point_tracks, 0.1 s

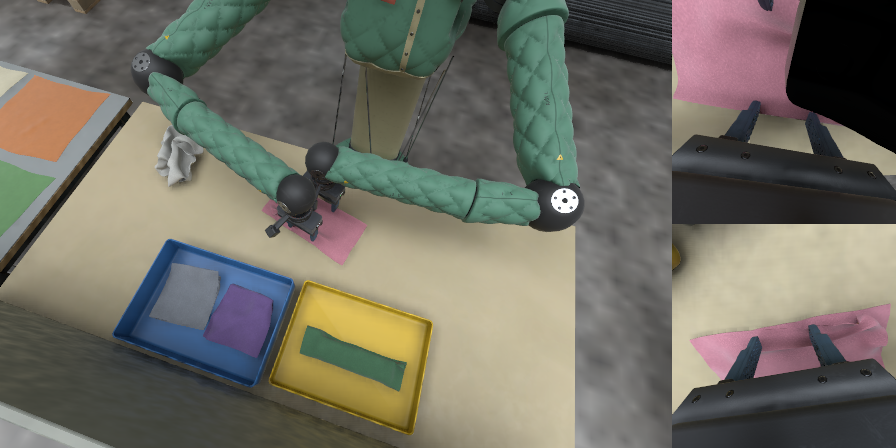R -96 17 874, -3 40 92, -84 -50 19, 66. L -36 -67 913, -4 39 92, -84 -51 18, 64. Base. Camera 847, 4 -39 -92
0: (298.2, 210.7, 0.764)
1: (314.0, 236.8, 0.865)
2: (289.1, 221.4, 0.882)
10: (322.8, 179.6, 0.802)
11: (311.1, 193.6, 0.920)
12: (334.6, 207.7, 0.905)
base: (0.000, 0.000, 0.000)

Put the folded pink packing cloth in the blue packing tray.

0: (298.8, 212.7, 0.777)
1: (314.3, 238.1, 0.879)
2: (289.8, 222.9, 0.895)
10: (322.5, 182.5, 0.814)
11: (311.0, 196.0, 0.932)
12: (334.2, 210.0, 0.917)
